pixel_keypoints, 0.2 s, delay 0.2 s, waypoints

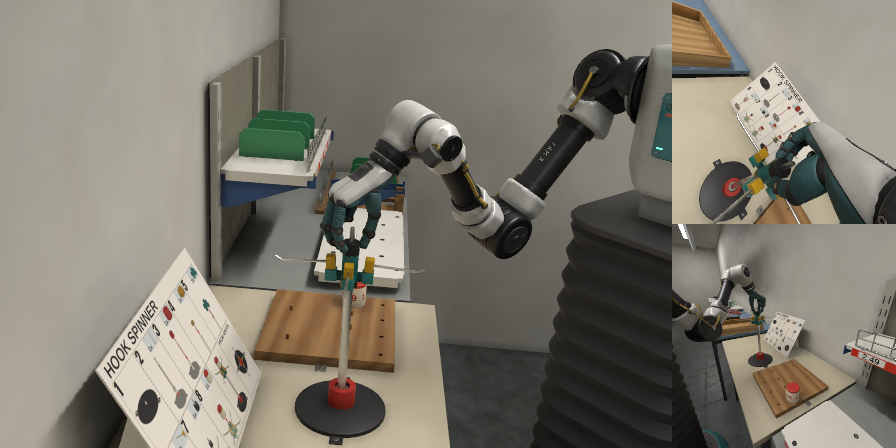R 27 32 1186, -6 93 36, -92 9 -37, 25, tips 15 26 124, 23 65 125, 6 67 125, -10 40 66, -22 39 59. Base. Camera 764, 6 -93 -35

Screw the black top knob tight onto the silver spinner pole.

R520425500522525497508527503t503531489i498485495m499486495r500500497l501500498 B500500500
